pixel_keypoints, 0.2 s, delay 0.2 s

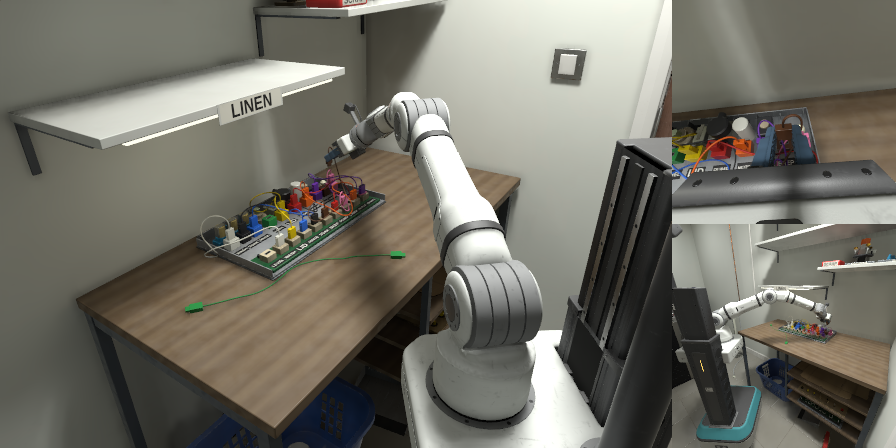R -12 -206 1467, -61 31 73, 62 -39 68, 21. Base. Camera 651, -4 -88 -47

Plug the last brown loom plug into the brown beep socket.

R513400528486424530490422521 B500500500
